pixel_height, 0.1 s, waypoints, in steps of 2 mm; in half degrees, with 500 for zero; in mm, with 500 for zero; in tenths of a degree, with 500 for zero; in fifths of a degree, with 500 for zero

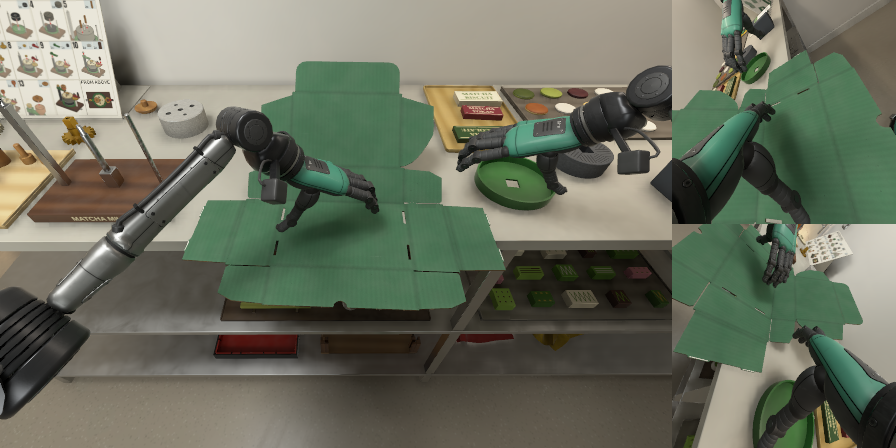R 305 379 443, 4 98 18, -93 -3 37, 96, tips 15 -36 106, 21 130 107, 4 130 108, -13 131 105, -31 125 83. L -12 418 381, 0 100 0, -96 0 -28, 96, tips 15 35 107, 21 -130 107, 4 -126 111, -13 -131 105, -31 -125 83. Base. Head 0 41. Camera 1304, 0 74 67, 100 0 0

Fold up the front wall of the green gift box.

R504200462493516508500t500500500i502500500m500500500l500499501 L316211445500518500500t500501499i500500501m500496498r500500500l500499500 B500500500
